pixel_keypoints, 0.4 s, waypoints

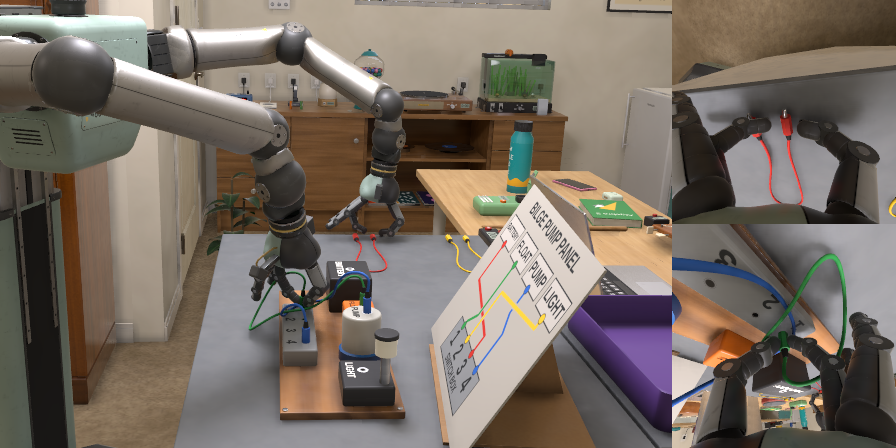R -57 124 1331, 11 81 58, -85 -23 48, 5, tips 0 -12 144, 23 79 145, 0 10 147, -23 78 145. L 85 25 1870, -15 95 28, 98 18 -10, 26, tips 0 23 128, 23 -101 131, 0 -21 131, -23 -101 131. Base. Camera 551, 3 -96 -28

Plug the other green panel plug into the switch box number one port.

R455525500470613501460608499t500530482i500500500m500454463r500501499 L543449502542523502526519502t500500500i500498498m500500500r500498498 B500500500
